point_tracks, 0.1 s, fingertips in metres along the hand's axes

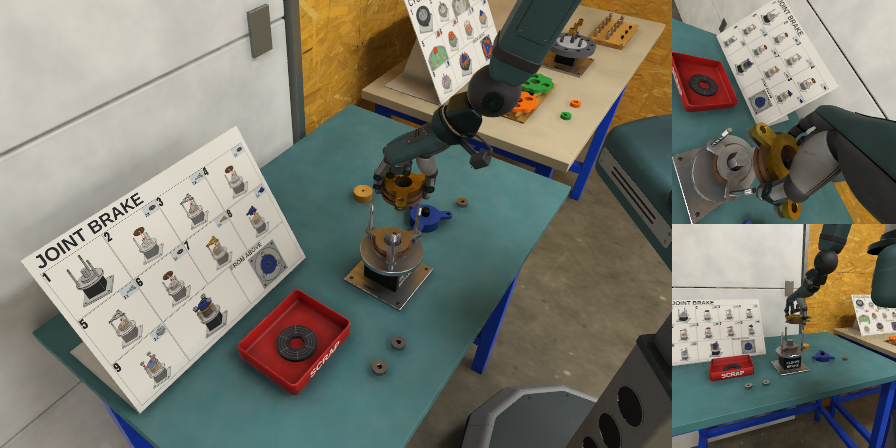R 117 -60 917, 0 66 75, -99 -12 11, 44, tips 15 7 124, 16 87 126, 6 44 63. Base. Camera 790, 0 -73 -69
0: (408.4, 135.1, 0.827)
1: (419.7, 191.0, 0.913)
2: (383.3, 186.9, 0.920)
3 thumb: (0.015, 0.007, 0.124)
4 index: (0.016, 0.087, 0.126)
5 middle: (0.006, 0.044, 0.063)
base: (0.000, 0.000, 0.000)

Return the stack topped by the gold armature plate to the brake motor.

0: (403.0, 146.2, 0.817)
1: (410.3, 200.7, 0.905)
2: (382.2, 198.2, 0.909)
3 thumb: (0.016, 0.035, 0.120)
4 index: (0.017, 0.059, 0.122)
